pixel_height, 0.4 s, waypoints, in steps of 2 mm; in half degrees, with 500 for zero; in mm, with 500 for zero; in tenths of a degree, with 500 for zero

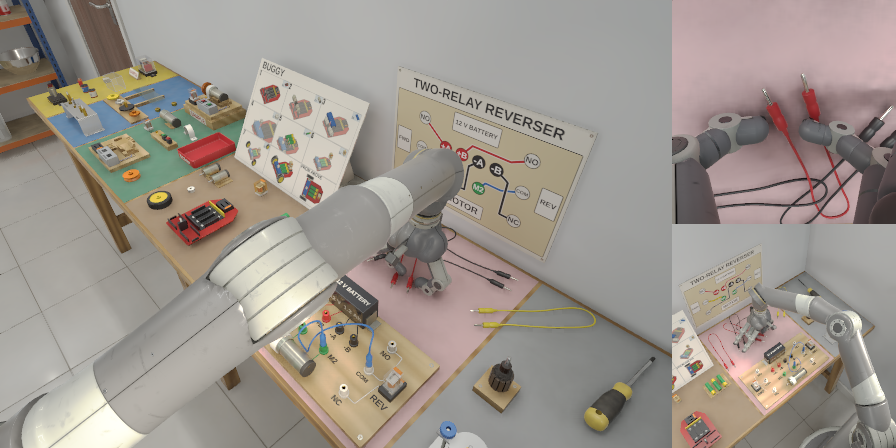R 135 698 614, -5 100 4, -71 -7 70, 27, tips 0 -26 158, 30 122 159, 0 24 160, -30 125 157. Base. Camera 1553, -2 66 75, 100 3 0

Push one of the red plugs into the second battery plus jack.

R409279426500500500499t500501500i500503497m500500500r500499500 B500500500
